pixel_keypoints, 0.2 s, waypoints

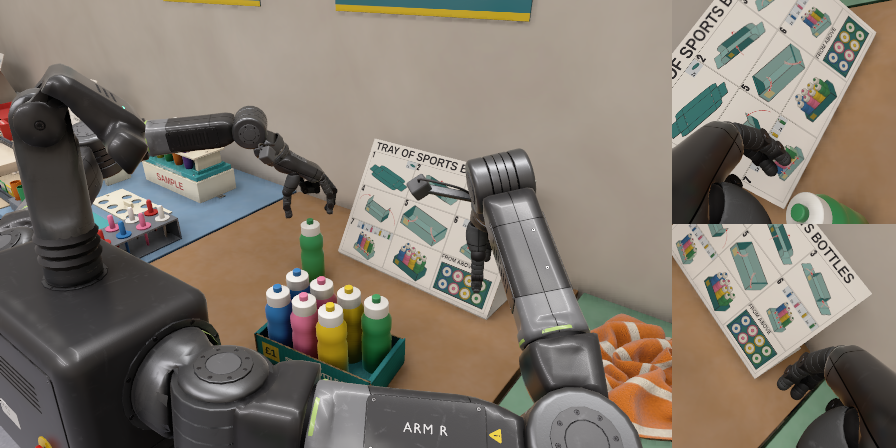R 225 69 814, 4 88 48, 31 -47 83, 73, tips 15 3 125, 24 91 126, 6 91 125, -10 40 66, -21 39 60. L -59 -32 1139, 4 88 47, -97 15 -19, 73, tips 15 -2 124, 24 -91 126, 6 -90 126, -10 -40 66, -21 -39 60. Base. Camera 699, -4 -88 -48

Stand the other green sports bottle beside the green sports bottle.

R648461499638587501643543497t500501500i500500500m500500500r500500500l499500499 L469399506451480506495470507t500500500i500500500m500500500r500500500l500500500 B499500500
